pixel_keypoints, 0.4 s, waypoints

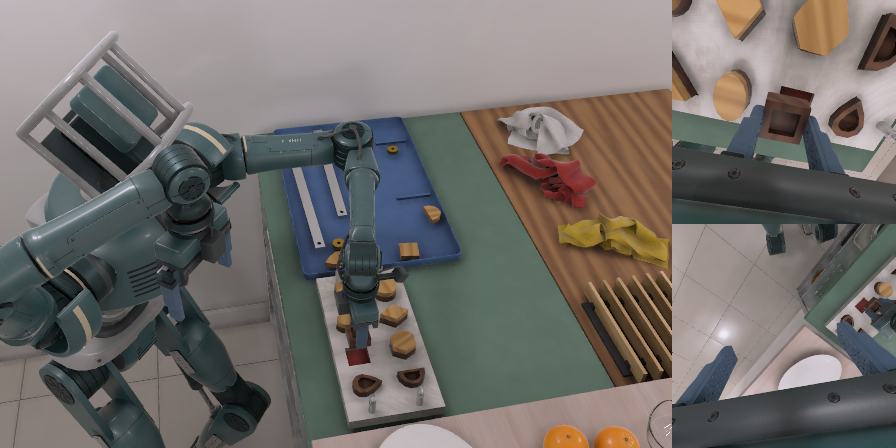R -199 89 1074, 0 73 68, 47 -60 65, 110. L 45 216 1462, -1 73 68, 19 67 -72, 43. Base. Camera 1239, 0 -73 -68

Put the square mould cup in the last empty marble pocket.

R355500500 L524620507525694509519663504 B500500500
